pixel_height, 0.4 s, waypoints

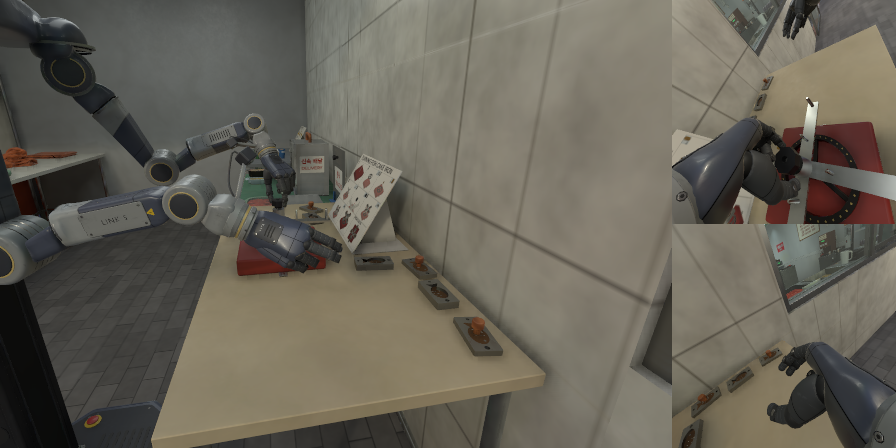R -26 243 573, 55 57 61, 74 0 -67, 51, tips 15 14 124, 24 79 125, 6 79 125, -10 41 66, -21 39 60. L -175 264 982, 0 100 -1, -71 1 70, 31, tips 15 -15 124, 15 -79 126, 7 -44 74, -10 -40 65, -22 -39 59. Base. Camera 443, 0 33 95, 100 0 0

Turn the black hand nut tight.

R321247200500500500499t500500500i500500500m500500500r500500500l500500500 L277200179500409501501t500500500i500500500m500500499r500500501l500500501 B500500500
